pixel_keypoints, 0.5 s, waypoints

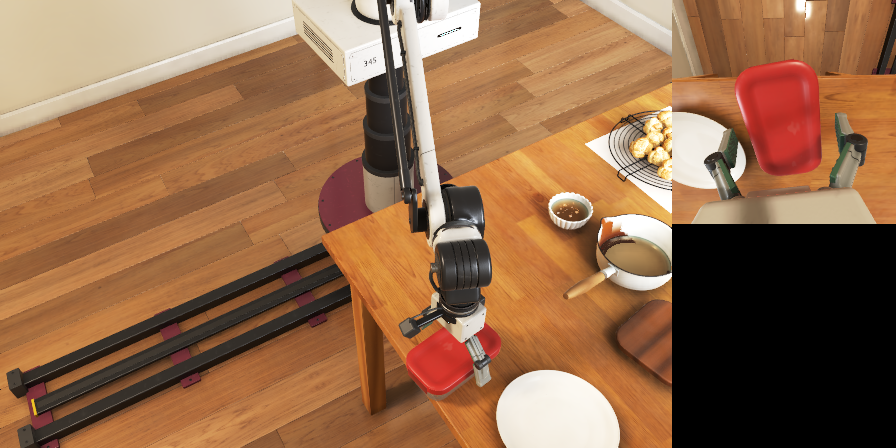R 209 229 1193, 7 67 73, -58 -57 58, 126. Camera 1107, -8 -67 -73

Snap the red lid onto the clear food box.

R622603463645707466591626466
